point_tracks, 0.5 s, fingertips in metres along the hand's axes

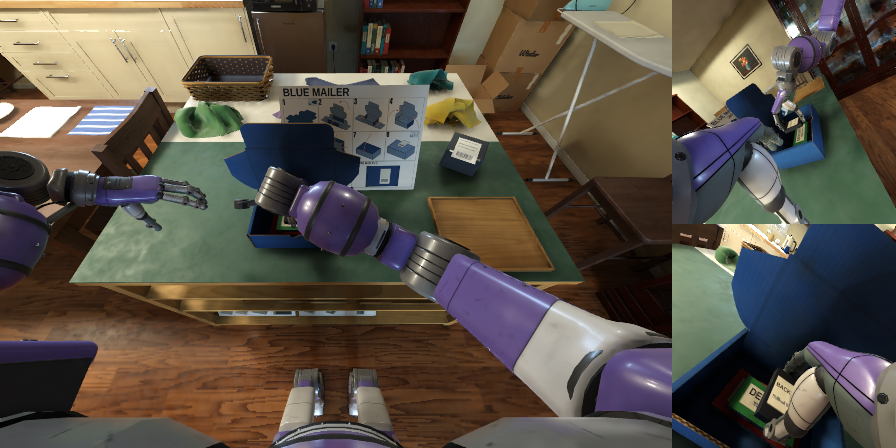R -114 -36 612, 0 55 84, -1 -84 55, 69, tips 15 6 125, 21 90 125, 4 91 125, -12 91 122. L -361 -19 516, 24 44 87, -89 45 2, 96, tips 15 13 123, 21 -106 124, 4 -107 125, -12 -107 121. Base. Head 0 57. Camera 578, 0 -54 -84
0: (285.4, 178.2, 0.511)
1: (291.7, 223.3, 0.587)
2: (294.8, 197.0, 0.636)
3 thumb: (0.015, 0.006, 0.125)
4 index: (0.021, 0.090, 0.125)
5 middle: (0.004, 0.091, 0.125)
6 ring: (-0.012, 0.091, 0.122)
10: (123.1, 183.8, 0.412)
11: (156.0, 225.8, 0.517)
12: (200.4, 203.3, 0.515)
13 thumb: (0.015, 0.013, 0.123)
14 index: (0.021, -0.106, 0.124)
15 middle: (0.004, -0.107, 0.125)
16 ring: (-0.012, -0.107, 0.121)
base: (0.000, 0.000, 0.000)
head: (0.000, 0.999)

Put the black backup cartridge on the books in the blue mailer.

0: (288.6, 189.9, 0.546)
1: (294.4, 228.8, 0.626)
2: (296.7, 207.5, 0.667)
3 thumb: (0.015, 0.033, 0.122)
4 index: (0.021, 0.076, 0.126)
5 middle: (0.004, 0.082, 0.125)
6 ring: (-0.012, 0.087, 0.122)
13 thumb: (0.015, 0.012, 0.123)
